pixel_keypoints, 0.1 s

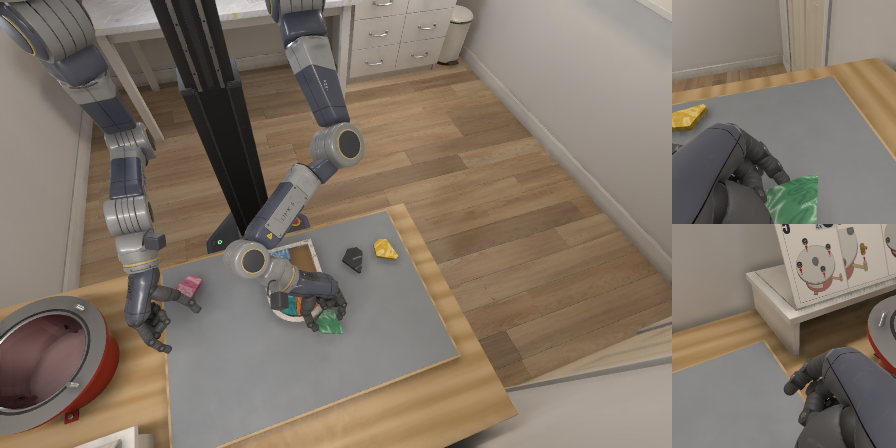R -309 205 636, 53 66 54, -44 75 -49, 48, tips 15 4 125, 15 89 126, 6 43 74, -10 40 66, -21 39 59. L -15 207 695, 18 86 48, -91 33 -25, 28, tips 15 -15 124, 15 -71 125, 7 -44 67, -10 -41 60, -21 -40 54. Base. Camera 763, 4 -53 -85

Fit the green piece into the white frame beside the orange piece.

R292604500356630500333676500t500500500i500500500m500500500r500500500l500500500 L473542543477611542490603534t501494500i501506499m500500500r500500500l501500500 B500500500
